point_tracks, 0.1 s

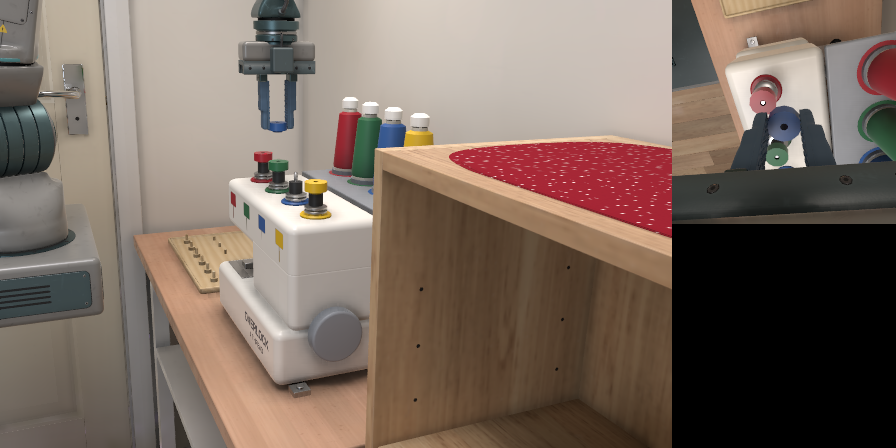R -92 -162 1076, -1 96 27, 95 -7 29, 27. Camera 1160, 2 -96 -27
0: (275.6, 41.1, 1.044)
1: (261.6, 120.5, 1.070)
2: (290.9, 119.7, 1.083)

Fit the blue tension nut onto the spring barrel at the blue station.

0: (287.1, 33.1, 0.977)
1: (281.6, 118.0, 1.004)
2: (293.3, 117.0, 1.016)
